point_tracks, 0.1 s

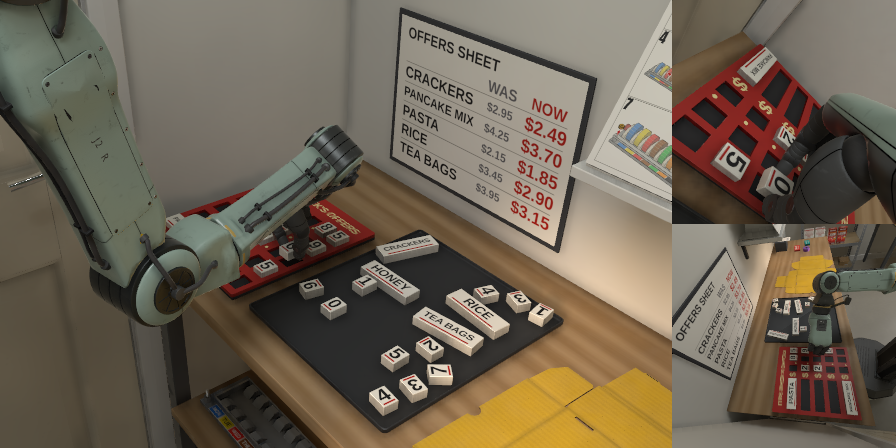R -78 34 1301, 7 78 62, -62 -45 65, 12, tips 19 33 148, 21 75 150, 8 52 86, -13 48 77. Camera 775, 2 -85 -53
0: (281.0, 186.2, 1.227)
1: (294.7, 247.5, 1.291)
2: (284.0, 238.8, 1.311)
3: (0.019, 0.033, 0.148)
4: (0.021, 0.075, 0.150)
5: (0.008, 0.052, 0.086)
6: (-0.013, 0.048, 0.077)

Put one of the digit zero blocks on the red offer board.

0: (279.8, 190.9, 1.234)
1: (293.6, 251.6, 1.297)
2: (284.0, 243.7, 1.317)
3: (0.019, 0.035, 0.149)
4: (0.021, 0.074, 0.150)
